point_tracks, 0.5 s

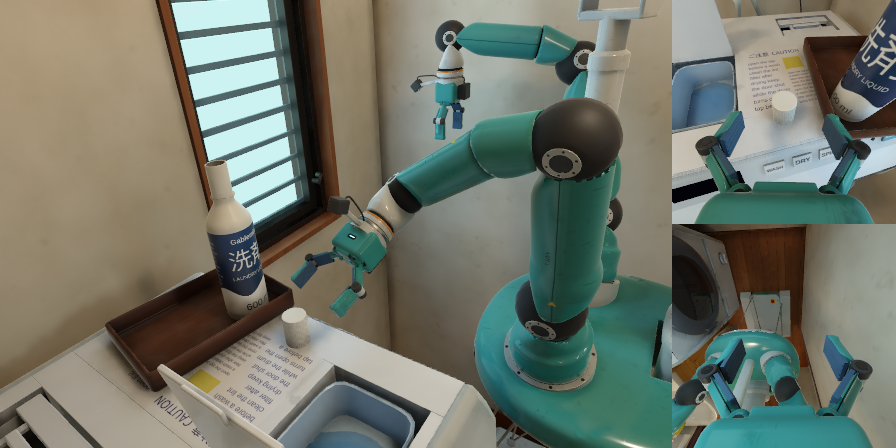R 293 -234 1125, 10 89 44, 60 -41 69, 96. L -34 115 673, -65 72 -25, -60 -29 74, 96. Camera 457, -10 -89 -44
0: (448.9, 85.2, 1.072)
1: (438.4, 139.0, 1.085)
2: (457.0, 127.2, 1.165)
10: (362.0, 240.8, 0.703)
11: (292.9, 282.3, 0.716)
12: (335.4, 313.6, 0.630)

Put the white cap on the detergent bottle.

0: (448.8, 85.2, 1.072)
1: (438.4, 139.0, 1.085)
2: (457.0, 127.2, 1.165)
10: (347.2, 258.7, 0.694)
11: (282.8, 304.7, 0.696)
12: (312.6, 330.0, 0.635)
